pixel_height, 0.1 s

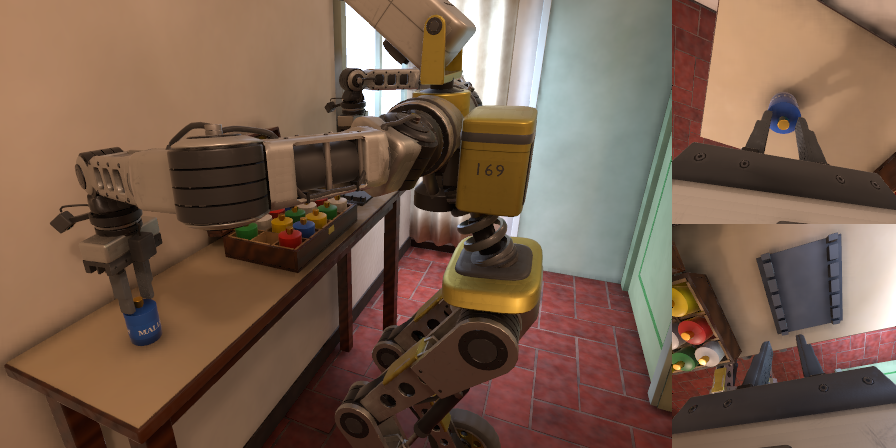R 44 293 1209, 0 100 0, 44 0 90, 34. L -328 361 578, 0 100 0, 28 0 96, 34. Base. Camera 436, -1 39 92, 100 3 0

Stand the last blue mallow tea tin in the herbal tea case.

L136298075500500500466 B500500500
